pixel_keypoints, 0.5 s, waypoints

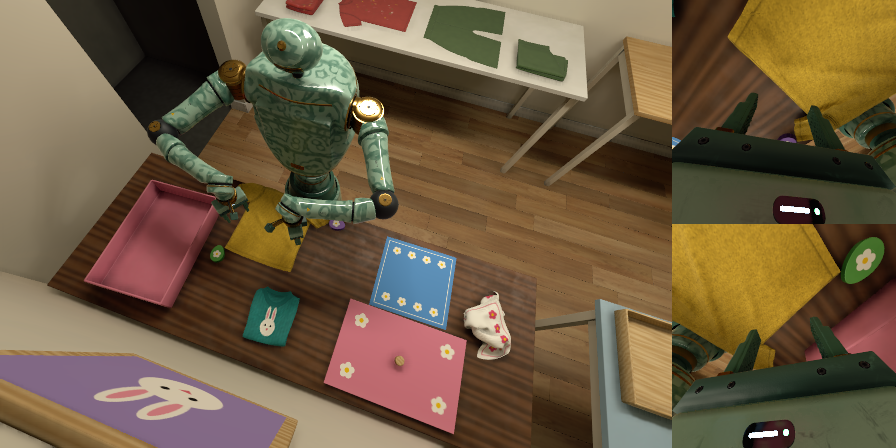R -381 -40 1108, -5 42 91, -79 54 -29, 70. L -151 34 1087, -4 41 91, -24 -89 39, 70. Base. Camera 1124, 5 -42 -90

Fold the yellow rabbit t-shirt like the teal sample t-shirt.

R395468533413480529394499530 L457499533458502529463533530 B500500500
